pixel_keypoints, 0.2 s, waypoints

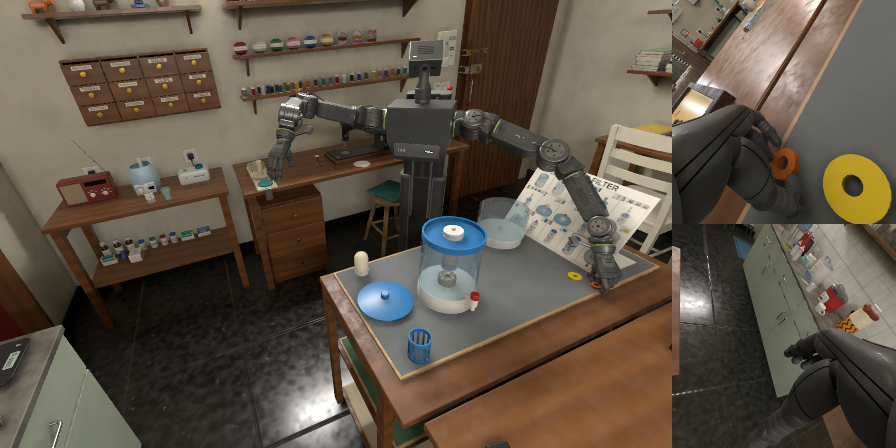R -176 -175 1162, 6 86 51, -39 49 -78, 81, tips 13 -10 103, 18 89 104, 3 90 105, -11 90 102, -24 88 86. L 854 210 1098, 7 85 52, 11 -52 85, 22, tips 14 -15 91, 14 -64 91, 5 -37 62, -9 -34 55, -18 -33 50. Base. Camera 1570, -7 -85 -52

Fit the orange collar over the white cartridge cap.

R444373500456416500441432500 L769550501754588497759598505t500499500i500505500m500500500r500500500l501500499 B500500500
